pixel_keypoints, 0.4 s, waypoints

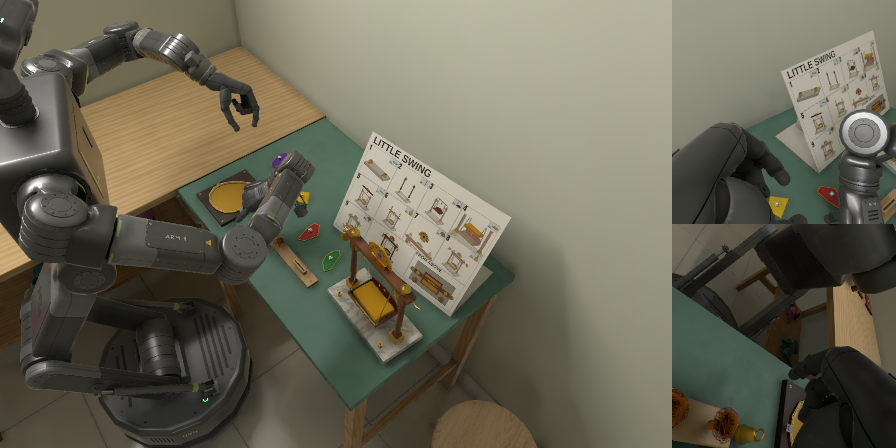R -212 -28 1356, -11 34 93, -94 26 -21, 72, tips 15 -12 123, 16 106 123, 6 44 75, -10 40 66, -21 39 59. L -229 -252 1236, 20 93 30, -94 28 -22, 16, tips 15 -25 125, 15 -69 125, 6 -43 74, -10 -40 66, -22 -39 59. Base. Camera 1110, 0 -63 -77

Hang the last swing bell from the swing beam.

R421458500434479498411488502t500517502i500481502m500499500r500500500l500500500 L396277500403352501415348499t500500500i500500500m500500500l500500500 B500500500
